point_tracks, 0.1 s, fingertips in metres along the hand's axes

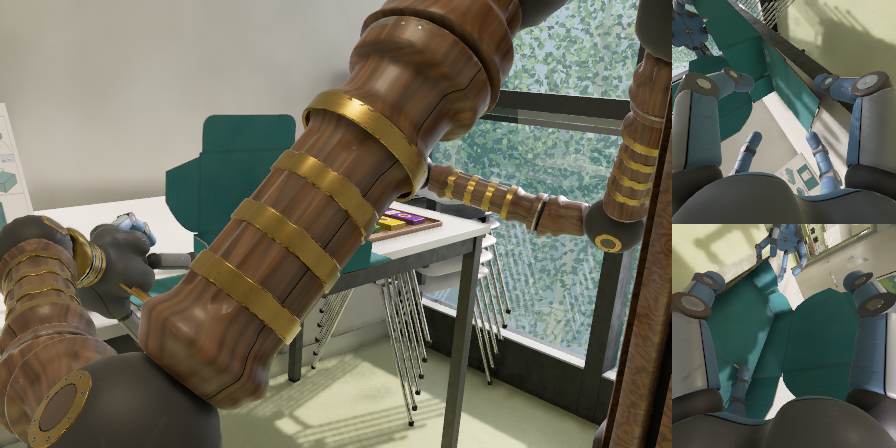R -52 -27 1224, -80 31 -51, -60 -53 61, 195, tips 0 -108 179, 109 0 179, 0 109 179, -105 -1 179. L -283 90 979, 21 21 96, 23 94 -26, 116, tips 0 68 179, 67 0 179, 0 -68 179, -68 0 179. Base. Camera 1128, 6 -97 -24
0: (356.5, 191.7, 1.286)
1: (341.6, 239.3, 1.159)
2: (278.4, 182.3, 1.290)
3 thumb: (0.000, -0.108, 0.179)
4 index: (0.109, 0.000, 0.179)
5 middle: (0.000, 0.109, 0.179)
6 ring: (-0.105, -0.001, 0.179)
10: (110.9, 270.1, 0.864)
11: (160.0, 323.5, 0.962)
12: (146.3, 239.5, 0.997)
13 thumb: (0.000, 0.068, 0.179)
14 index: (0.067, 0.000, 0.179)
15 middle: (0.000, -0.068, 0.179)
16 ring: (-0.068, 0.000, 0.179)
base: (0.000, 0.000, 0.000)

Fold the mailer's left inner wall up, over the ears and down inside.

0: (355.5, 195.5, 1.290)
1: (340.5, 243.2, 1.163)
2: (277.7, 186.2, 1.294)
3 thumb: (0.000, -0.107, 0.179)
5 middle: (0.000, 0.108, 0.180)
6 ring: (-0.150, -0.001, 0.153)
10: (110.2, 270.2, 0.866)
11: (158.7, 323.7, 0.964)
12: (145.5, 239.6, 0.999)
14 index: (0.068, 0.000, 0.179)
